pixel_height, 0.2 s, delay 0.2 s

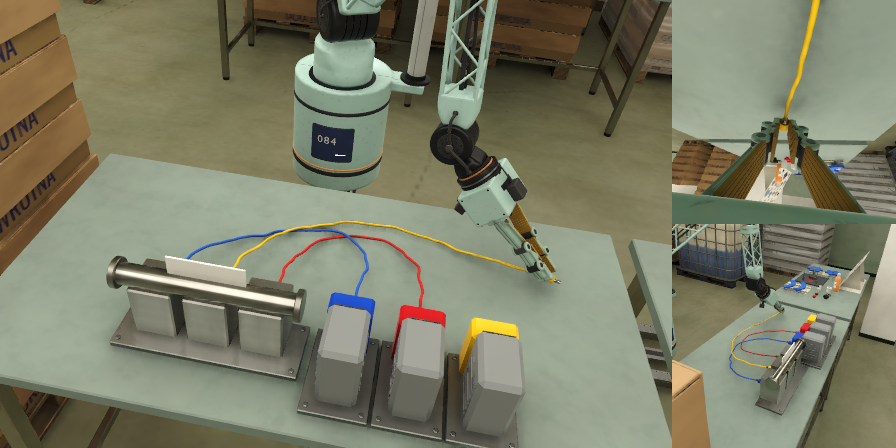R 494 810 846, 64 68 -35, 49 -1 87, 16. Camera 866, 4 65 76, 100 -7 0

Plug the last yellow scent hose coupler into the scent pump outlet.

R533263087500535501484
